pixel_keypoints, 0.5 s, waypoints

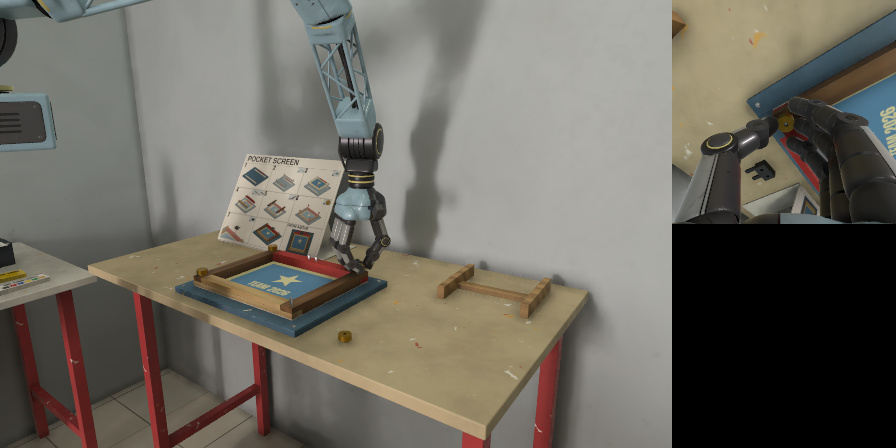R 57 86 1137, 0 97 24, -95 7 -30, 19, tips 0 -19 175, 30 14 176, 0 23 179, -30 14 176. Camera 433, -2 -97 -25

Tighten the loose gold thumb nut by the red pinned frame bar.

R524479495528555486519552509t500509496i500501500m500487496r500500500
